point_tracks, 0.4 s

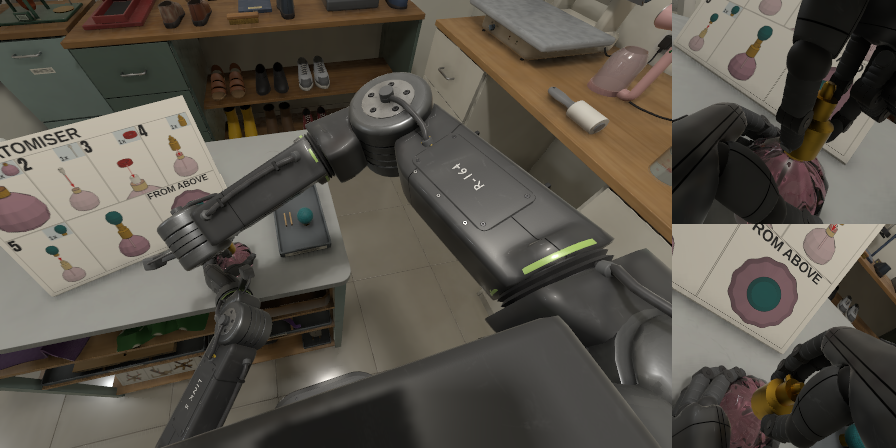R -227 44 553, -1 57 82, -28 -79 55, 25, tips 10 19 104, 20 58 106, 4 56 106, -8 34 48, -18 34 43. L -229 70 601, 11 -45 89, 99 10 -7, 67, tips 13 2 104, 17 -75 106, 3 -80 106, -11 -78 102, -23 -74 92. Base. Camera 568, 0 -57 -82
0: (201.6, 208.8, 0.455)
1: (225.7, 253.6, 0.541)
2: (224.5, 235.6, 0.565)
3: (0.010, 0.019, 0.104)
4: (0.020, 0.058, 0.106)
5: (0.004, 0.056, 0.106)
6: (-0.008, 0.034, 0.048)
7: (-0.018, 0.034, 0.043)
10: (204.3, 290.0, 0.494)
11: (252.0, 256.4, 0.598)
12: (214.7, 252.0, 0.604)
13: (0.013, 0.002, 0.104)
14: (0.017, -0.075, 0.106)
15: (0.003, -0.080, 0.106)
16: (-0.011, -0.078, 0.102)
17: (-0.023, -0.074, 0.092)
base: (0.000, 0.000, 0.000)

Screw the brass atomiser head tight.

0: (201.0, 208.8, 0.455)
1: (231.4, 254.1, 0.540)
2: (218.6, 236.0, 0.565)
3: (0.011, 0.012, 0.104)
4: (0.020, 0.067, 0.106)
5: (0.004, 0.067, 0.105)
6: (-0.008, 0.034, 0.051)
7: (-0.018, 0.033, 0.046)
10: (197.6, 288.2, 0.497)
11: (249.0, 258.1, 0.596)
12: (220.2, 250.3, 0.607)
13: (0.012, -0.022, 0.104)
14: (0.016, -0.061, 0.106)
15: (0.004, -0.072, 0.105)
16: (-0.010, -0.073, 0.103)
17: (-0.024, -0.074, 0.092)
